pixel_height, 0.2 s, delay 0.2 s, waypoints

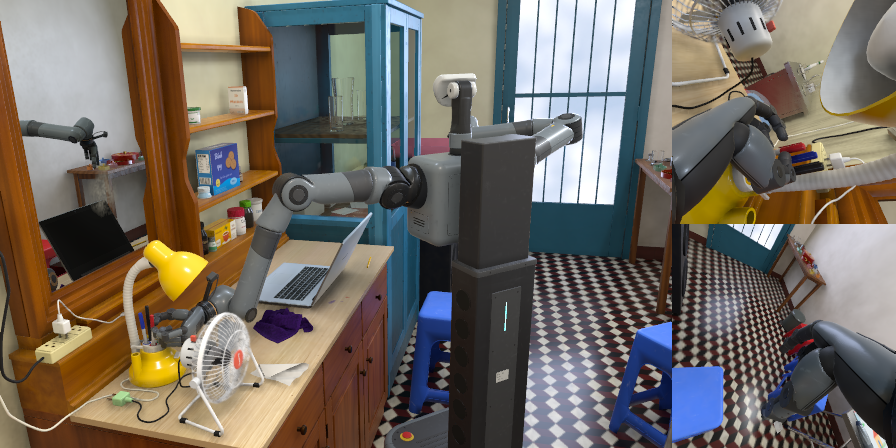R 561 432 2156, 1 100 0, 82 0 57, 52, tips 16 -1 124, 28 93 125, 6 43 74, -13 41 66. L -474 605 1235, -95 -10 -29, -25 -32 91, 6, tips 18 -30 108, 25 -62 109, 6 -43 75, -13 -40 67. Base. Camera 741, -1 28 96, 100 3 0

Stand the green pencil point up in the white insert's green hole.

R480173309500501500501t500500500i500500500m500500500r500500499 L173318150505498489503t500502500i500498500m500500500r500500500 B500500500
